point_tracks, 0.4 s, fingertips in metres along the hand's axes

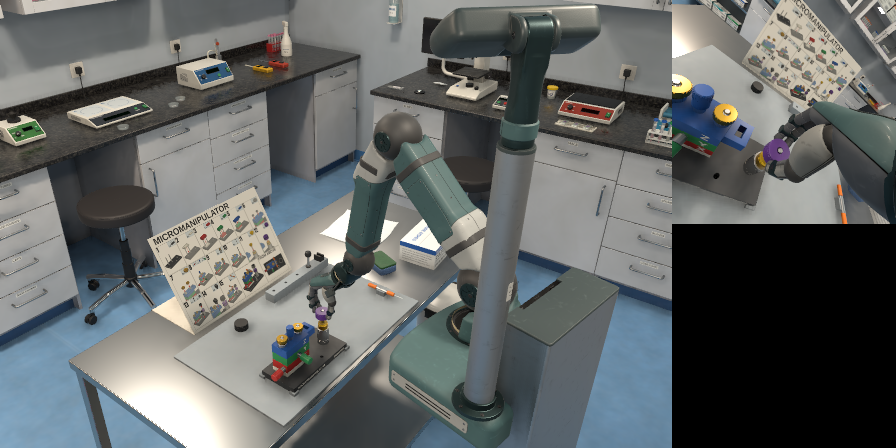R -36 231 1622, -2 88 48, -66 -37 65, 30, tips 15 23 124, 25 67 126, 6 68 125. Base. Camera 1125, 0 -87 -49
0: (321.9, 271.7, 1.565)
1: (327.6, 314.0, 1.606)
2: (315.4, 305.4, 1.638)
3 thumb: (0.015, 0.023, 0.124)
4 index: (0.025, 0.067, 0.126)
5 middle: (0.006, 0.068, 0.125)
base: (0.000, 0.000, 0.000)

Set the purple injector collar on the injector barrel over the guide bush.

0: (322.2, 279.5, 1.576)
1: (325.9, 320.0, 1.622)
2: (317.3, 313.9, 1.645)
3 thumb: (0.018, 0.042, 0.119)
4 index: (0.023, 0.057, 0.123)
5 middle: (0.006, 0.058, 0.122)
